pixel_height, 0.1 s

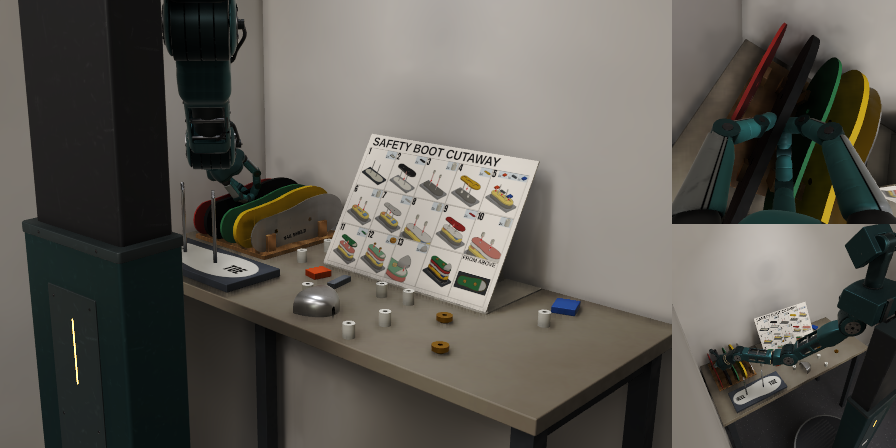R -200 499 2045, 46 74 48, 71 1 -70, 5, tips 0 -18 152, 6 3 149, -6 4 150. Base. Camera 662, 0 27 96, 100 0 0

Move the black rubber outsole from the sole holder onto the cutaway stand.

R249190169500500500523t500533479i472483475m528483475 B500500500
